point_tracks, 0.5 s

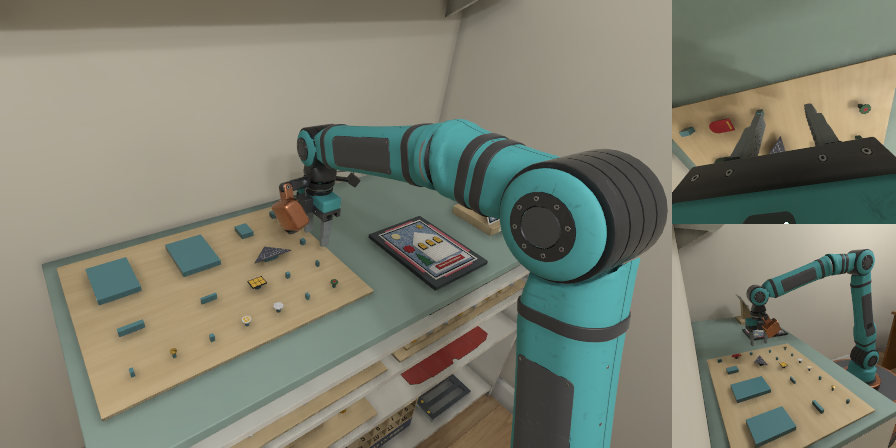R -47 23 1003, -7 83 55, 59 48 -65, 56. Camera 1417, 8 -83 -55
0: (317.7, 188.5, 0.936)
1: (306.6, 225.0, 1.028)
2: (324.4, 241.0, 0.978)

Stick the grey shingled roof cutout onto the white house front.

0: (270.5, 193.5, 0.917)
1: (263.1, 230.2, 1.008)
2: (279.1, 246.9, 0.959)
